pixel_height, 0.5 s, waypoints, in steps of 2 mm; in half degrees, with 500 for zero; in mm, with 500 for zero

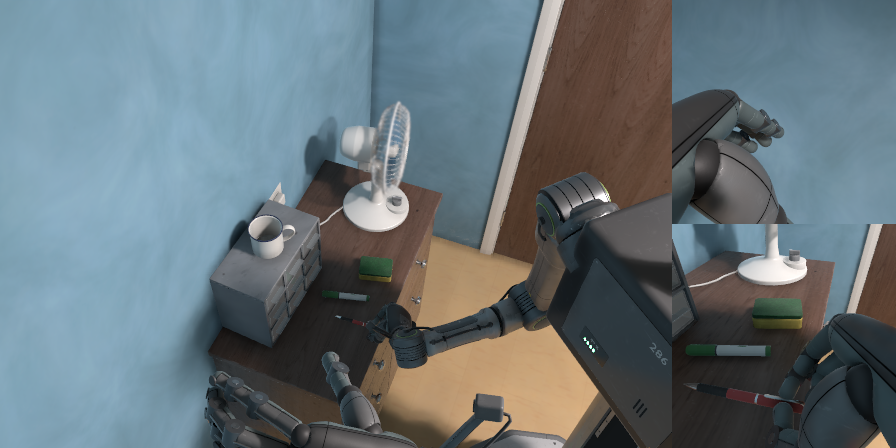R 78 1516 906, -49 84 23, 40 -1 92, 0, tips 21 42 128, 22 64 130, 8 53 76, -12 51 69, -26 49 62. L -66 621 314, -56 22 80, 79 44 43, 114, tips 18 13 147, 25 -124 148, 5 -124 149, -15 -125 145, -33 -123 122. Camera 1571, -1 77 64, 100 1 0

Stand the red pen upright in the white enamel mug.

R350291081519435475500t501503499i500497498m500500500r500500499l501500500 L279374475500500500500
